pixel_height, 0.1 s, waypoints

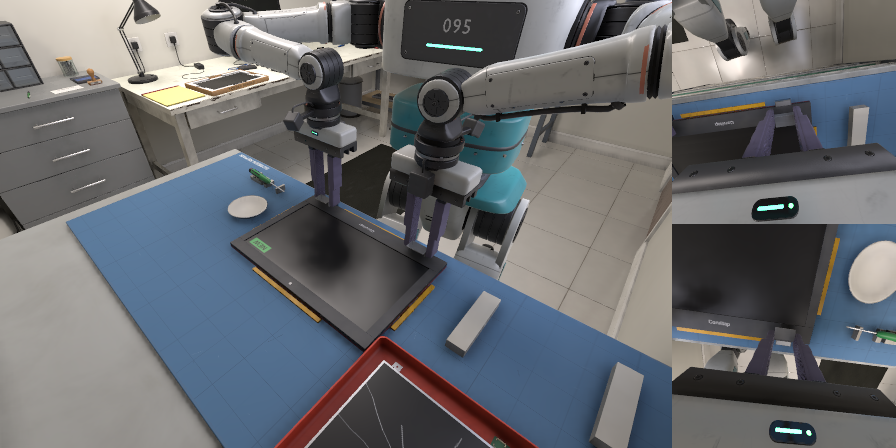R -30 401 622, 0 100 0, -73 0 69, 34. L 143 401 458, 0 100 0, 73 0 -69, 34. Base. Camera 443, -1 61 79, 100 2 0

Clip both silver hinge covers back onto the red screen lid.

R332193039500501500466 L425239039500500500466 B500500500
